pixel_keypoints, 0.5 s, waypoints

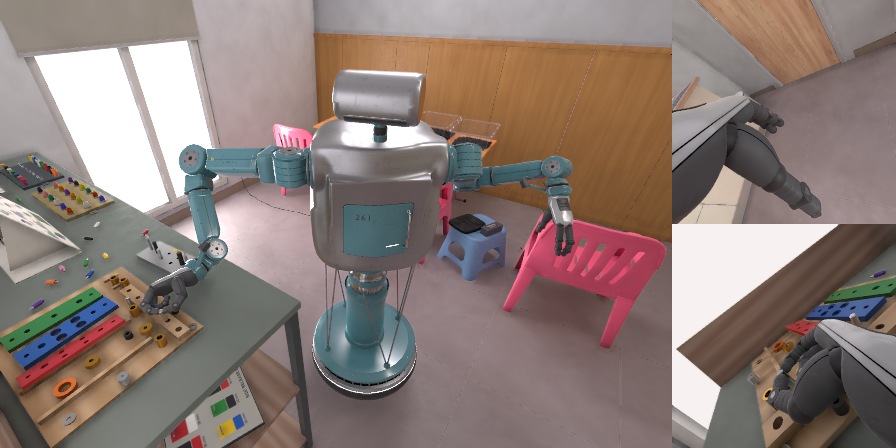R -419 219 793, 18 70 -69, -98 11 -14, 0, tips 18 36 106, 19 56 108, 6 44 65. L 661 50 1029, 2 83 56, -3 -56 83, 96, tips 15 12 123, 21 -106 124, 4 -106 125. Base. Camera 676, -1 -83 -56

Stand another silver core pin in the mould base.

R335577511332637513320639512t501503498i501498499m500500500 L725473500 B500499500
